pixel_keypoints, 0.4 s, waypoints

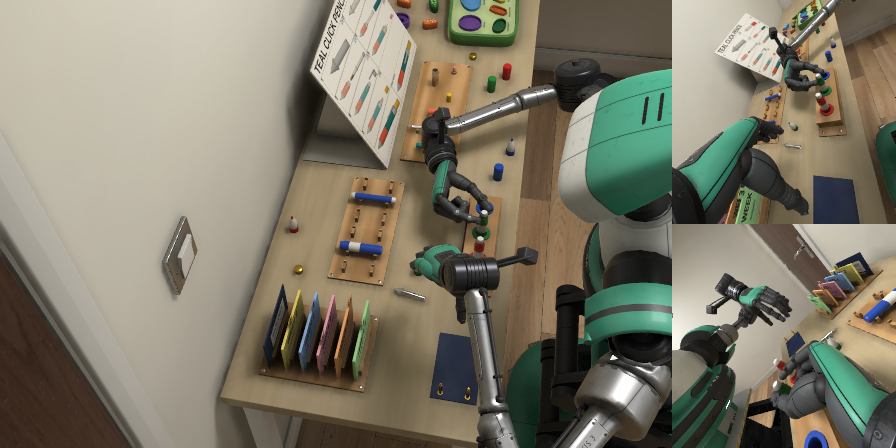R 277 -20 1529, 74 56 -37, -67 63 -39, 11, tips 16 28 124, 16 63 125, 7 45 65, -10 42 58, -22 41 53. L 195 113 1377, 7 62 78, 30 74 -61, 96, tips 15 12 123, 21 -106 124, 4 -106 125, -13 -107 122, -28 -104 102. Base. Camera 1298, -6 -62 -78

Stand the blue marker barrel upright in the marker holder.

R593431498647471499636490497t499493500i499509500m500498506r500499505l501499505 L614535500 B500500500
